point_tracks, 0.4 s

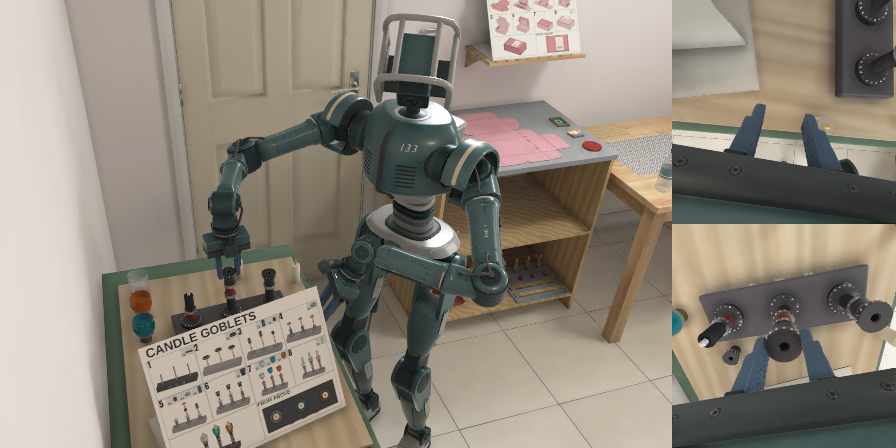R -278 123 1730, -3 82 57, 90 -22 37, 36. L -34 219 1709, -52 76 39, -21 -56 80, 42. Base. Camera 2115, 3 -83 -56
0: (224.8, 232.9, 1.662)
1: (217.2, 273.4, 1.720)
2: (237.8, 268.1, 1.740)
10: (346.4, 274.4, 1.662)
11: (319.4, 300.8, 1.733)
12: (324.1, 316.8, 1.684)
base: (0.000, 0.000, 0.000)

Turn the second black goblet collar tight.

0: (224.8, 232.9, 1.662)
1: (215.1, 273.9, 1.717)
2: (239.9, 267.6, 1.742)
10: (346.2, 274.3, 1.662)
11: (319.3, 300.7, 1.734)
12: (324.1, 316.6, 1.684)
